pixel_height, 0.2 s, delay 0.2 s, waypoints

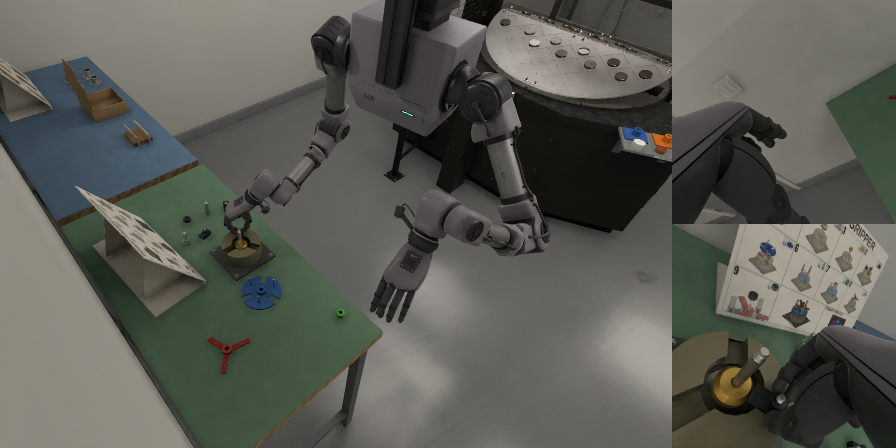R -288 1108 1008, -3 100 -1, -98 -3 -21, 18, tips 15 28 124, 22 62 126, 5 59 123, -12 43 56, -28 40 51. L 168 784 535, 0 100 0, 61 0 79, 96, tips 15 12 123, 26 -105 124, 5 -106 125, -16 -106 122, -40 -102 103. Base. Camera 1193, 4 72 69, 100 -5 0

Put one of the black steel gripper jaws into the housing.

R238226096501500499508t500499501i501505500m500508502r500498508l501498507 L390292409 B500500500
